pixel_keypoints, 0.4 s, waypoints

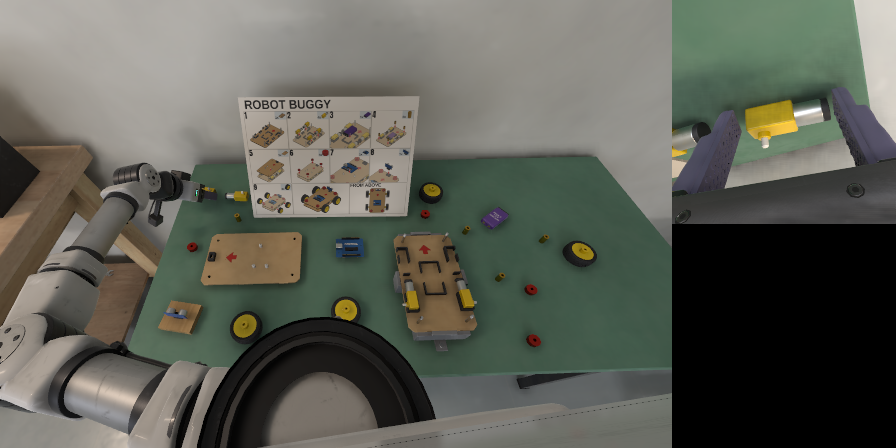R -385 -85 817, 11 2 99, -98 -16 11, 69. Base. Head -7 54. Camera 634, 0 -58 -81

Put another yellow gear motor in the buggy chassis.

R337445507378458507352452505 B500500500
